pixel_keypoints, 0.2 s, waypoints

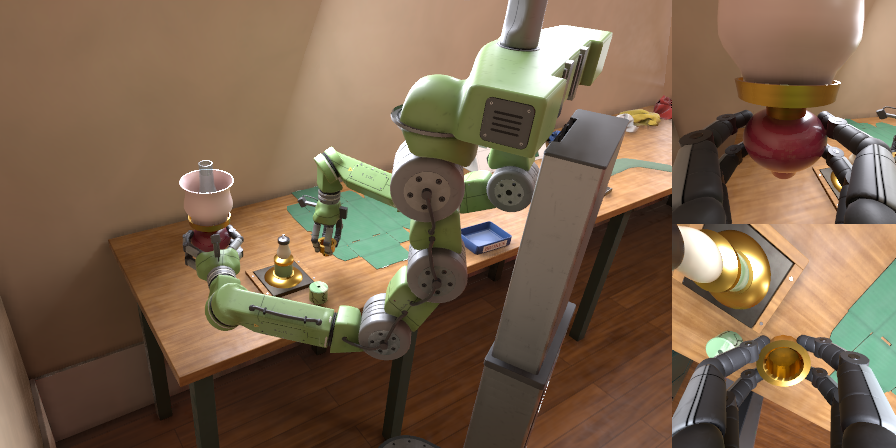R -26 61 1573, -5 85 52, 34 -47 81, 28, tips 19 -22 146, 18 22 146, -18 22 146, -18 -23 146. L -290 35 1284, -32 -51 80, 94 -13 30, 71, tips 19 45 147, 18 -43 146, -18 -41 147, -18 43 147. Base. Camera 972, 5 -85 -52

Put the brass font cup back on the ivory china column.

R477437467474500471477491465t499521491i500470486m500470486r500531486 L382564498391517497358523501t499479497i509535492m510533492r512464491 B501500500
